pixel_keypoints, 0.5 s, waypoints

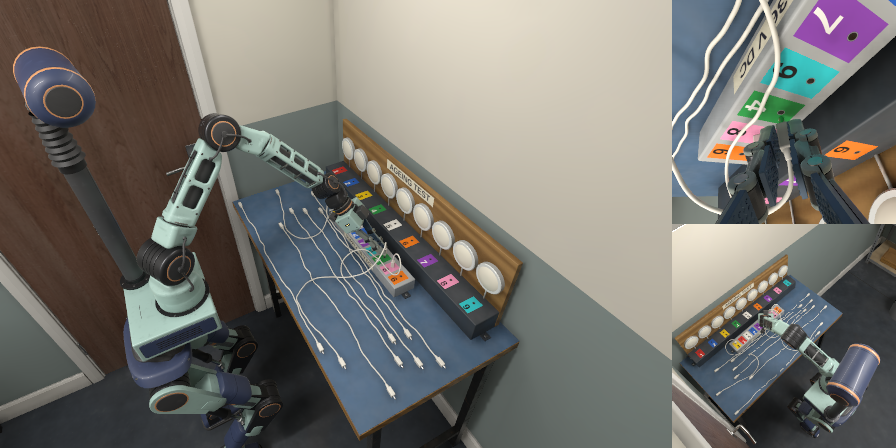R 145 77 1315, 63 69 36, 30 -64 71, 11. Base. Camera 1024, -4 -75 -66

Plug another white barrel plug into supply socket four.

R521500507542540510543534504 B500500500
